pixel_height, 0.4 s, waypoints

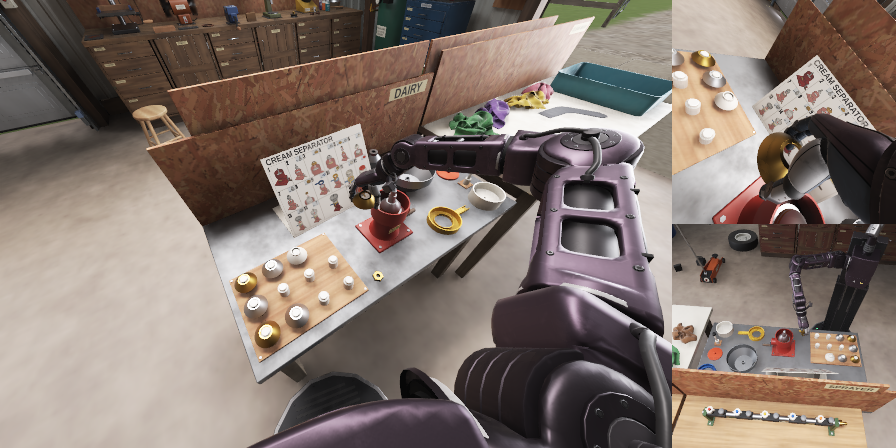R 84 457 466, 7 100 -5, -83 9 56, 57, tips 13 4 105, 20 77 105, 5 71 105, -8 36 47, -18 35 43. Base. Head -18 50. Camera 679, 0 77 64, 100 0 0

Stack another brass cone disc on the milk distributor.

R394184224500515499485t501511500i499492501m500499500r500499500l500500500
